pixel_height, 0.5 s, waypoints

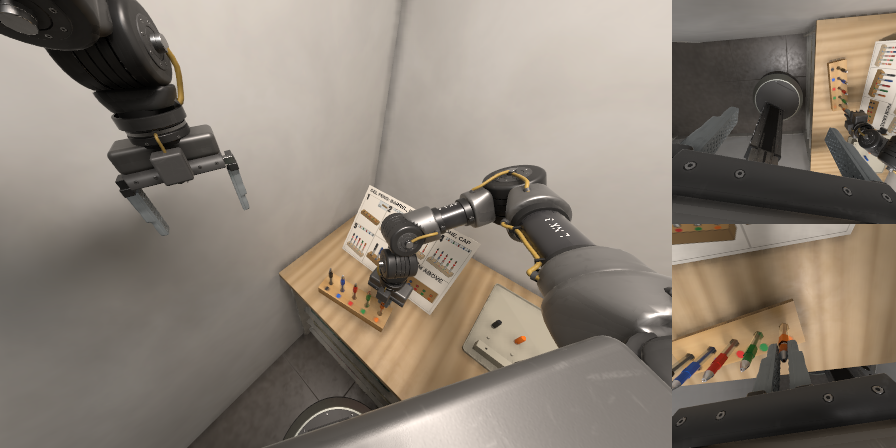R 148 660 306, 0 100 0, 77 0 -63, 11. L -208 245 259, 4 100 -8, 88 0 48, 110. Base. Camera 787, 0 72 69, 100 0 0

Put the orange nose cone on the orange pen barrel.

R383300126500616499497 L204212543 B500500500
